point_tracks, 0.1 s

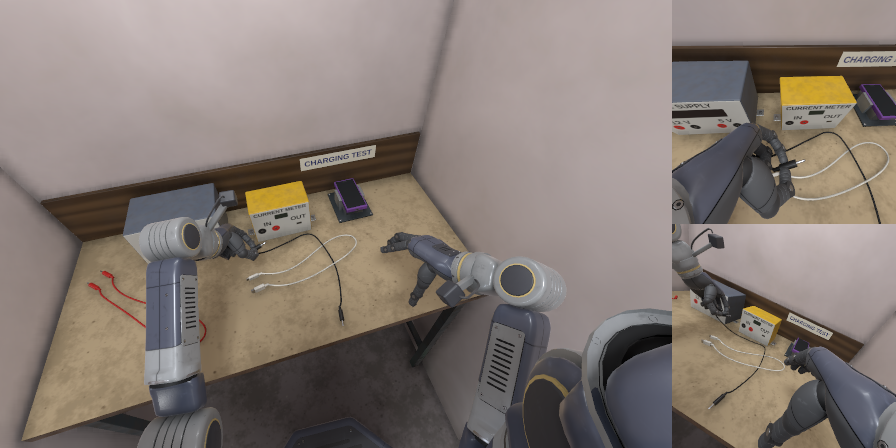R 129 100 589, -37 54 76, -37 -83 41, 96, tips 15 -12 123, 21 106 124, 4 106 125, -13 107 122, -28 104 102. L -189 65 687, 58 48 66, 50 43 -75, 0, tips 18 -35 106, 21 -55 108, 6 -45 62, -10 -43 55, -22 -43 50. Base. Camera 672, 0 -65 -76
0: (436.5, 243.8, 0.498)
1: (412.5, 299.6, 0.565)
2: (386.2, 247.5, 0.613)
3: (0.015, -0.012, 0.123)
4: (0.021, 0.106, 0.124)
5: (0.004, 0.106, 0.125)
6: (-0.013, 0.107, 0.122)
7: (-0.028, 0.104, 0.102)
10: (211.0, 226.5, 0.607)
11: (256.0, 252.9, 0.679)
12: (253.5, 248.6, 0.694)
13: (0.018, -0.035, 0.106)
14: (0.021, -0.055, 0.108)
15: (0.006, -0.045, 0.062)
16: (-0.010, -0.043, 0.055)
17: (-0.022, -0.043, 0.050)
base: (0.000, 0.000, 0.000)

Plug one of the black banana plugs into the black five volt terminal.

0: (436.6, 243.8, 0.498)
1: (412.6, 299.7, 0.565)
2: (386.3, 247.6, 0.613)
10: (201.1, 233.5, 0.601)
11: (249.0, 252.8, 0.683)
12: (244.9, 249.9, 0.696)
13: (0.019, -0.045, 0.101)
14: (0.021, -0.046, 0.102)
16: (-0.011, -0.043, 0.056)
